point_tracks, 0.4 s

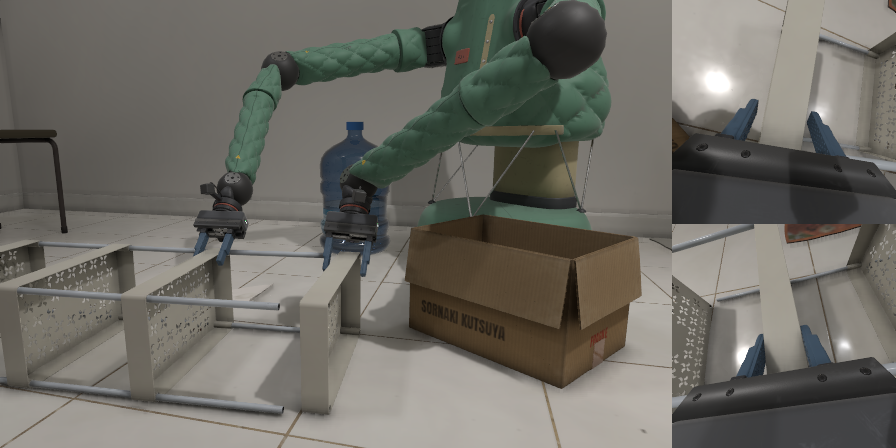R -280 76 1081, -15 77 -62, -98 -4 19, 46. L 18 93 1037, -16 90 -40, -98 -9 19, 70. Camera 461, -1 -98 -19
0: (223.6, 215.6, 1.155)
1: (221.8, 258.0, 1.075)
2: (194.0, 256.5, 1.088)
10: (352.2, 216.1, 1.085)
11: (323.1, 264.7, 1.046)
12: (364.6, 269.4, 1.028)

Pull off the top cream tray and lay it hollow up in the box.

0: (223.6, 215.5, 1.156)
1: (219.6, 257.7, 1.076)
2: (196.2, 256.5, 1.087)
10: (358.9, 217.7, 1.034)
11: (320.4, 263.3, 1.007)
12: (356.7, 276.8, 0.996)
